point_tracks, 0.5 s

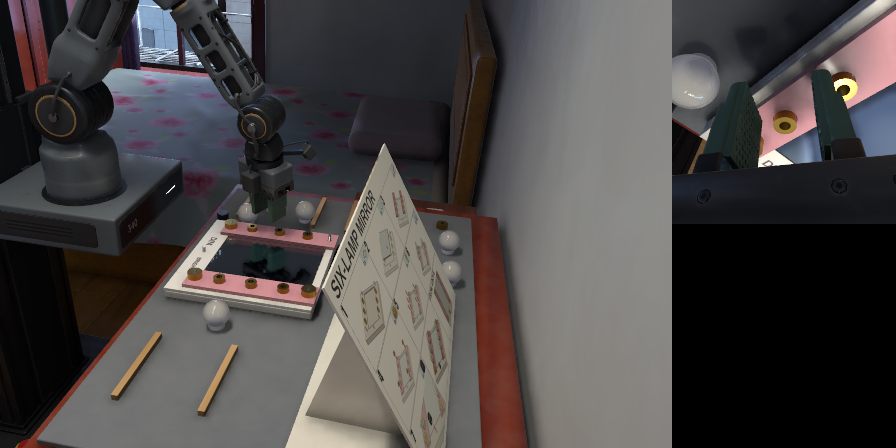R -132 -29 1155, 1 84 54, 76 35 -55, 37. Base. Camera 599, 6 -88 -47
0: (263.4, 152.5, 1.090)
1: (257.8, 203.2, 1.171)
2: (278.0, 213.0, 1.139)
base: (0.000, 0.000, 0.000)

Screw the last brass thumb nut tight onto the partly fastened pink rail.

0: (333.1, 155.3, 1.114)
1: (337.1, 199.6, 1.207)
2: (353.7, 210.8, 1.167)
